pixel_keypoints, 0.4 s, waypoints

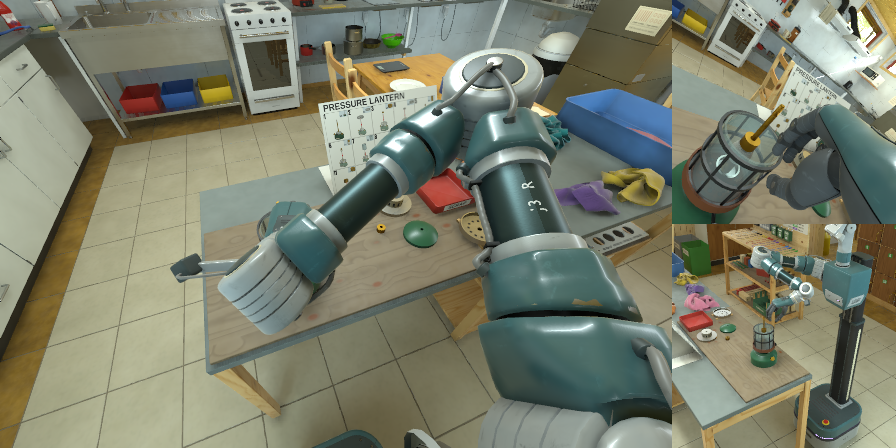R -79 27 490, 1 33 95, 3 -95 33, 20, tips 15 29 125, 23 64 125, 6 64 125, -10 40 66, -22 39 60. Base. Head -20 48. Camera 626, 0 -67 -74

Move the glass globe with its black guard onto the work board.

R422482527440535518442501522t500500500i500500500m500500500r501500500l500500500 B500500500
